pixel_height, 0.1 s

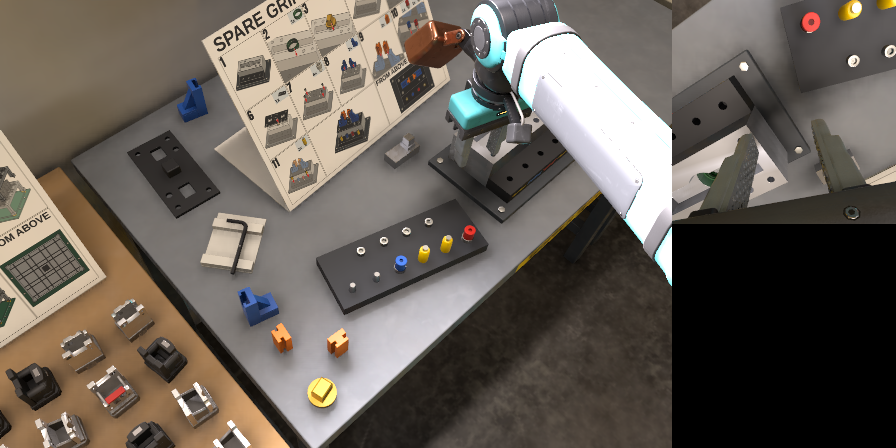R 214 703 583, 1 100 0, -91 1 -41, 46. Camera 823, 0 84 54, 100 0 0

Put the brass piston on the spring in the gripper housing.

R453182122500521501500
